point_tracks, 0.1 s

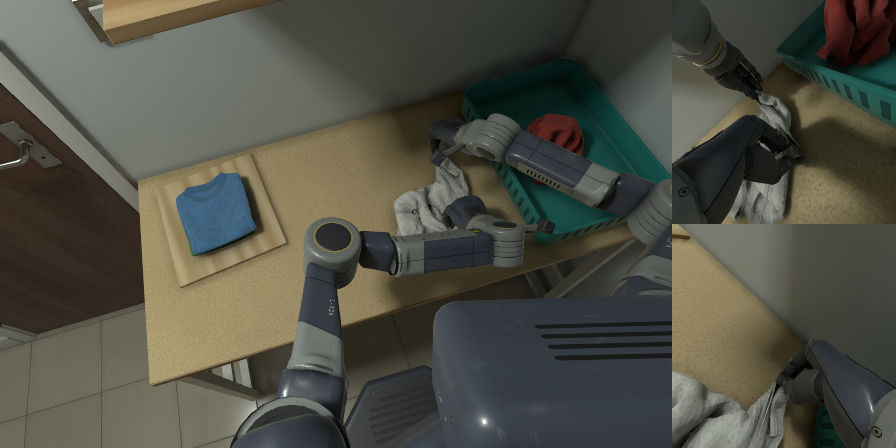R 245 -168 990, 5 39 92, -42 -83 37, 0, tips 10 54 118, 18 49 123, 2 61 127, -12 51 121, -27 52 110. L 300 4 944, 7 37 93, 17 91 -37, 0, tips 17 -43 122, 21 -58 126, 4 -56 125, -13 -53 121, -28 -54 110. Base. Camera 1687, -9 -46 -88
0: (446.5, 123.3, 0.879)
1: (438.4, 156.8, 0.986)
2: (434.2, 150.5, 0.994)
3: (0.010, 0.054, 0.118)
4: (0.018, 0.049, 0.123)
5: (0.002, 0.061, 0.127)
6: (-0.012, 0.051, 0.121)
7: (-0.027, 0.052, 0.110)
10: (478.2, 203.3, 0.832)
11: (466.4, 228.7, 0.940)
12: (463.9, 220.8, 0.947)
13: (0.017, -0.043, 0.122)
14: (0.021, -0.058, 0.126)
15: (0.004, -0.056, 0.125)
16: (-0.013, -0.053, 0.121)
17: (-0.028, -0.054, 0.110)
base: (0.000, 0.000, 0.000)

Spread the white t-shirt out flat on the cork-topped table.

0: (448.2, 121.7, 0.868)
1: (440.0, 155.8, 0.975)
2: (435.6, 149.4, 0.982)
3: (0.020, 0.072, 0.107)
4: (0.019, 0.038, 0.117)
5: (0.004, 0.046, 0.120)
6: (-0.012, 0.050, 0.121)
10: (477.9, 199.2, 0.817)
11: (465.7, 225.8, 0.924)
12: (463.3, 217.7, 0.932)
13: (0.017, -0.057, 0.117)
14: (0.020, -0.046, 0.122)
15: (0.004, -0.052, 0.123)
16: (-0.012, -0.051, 0.122)
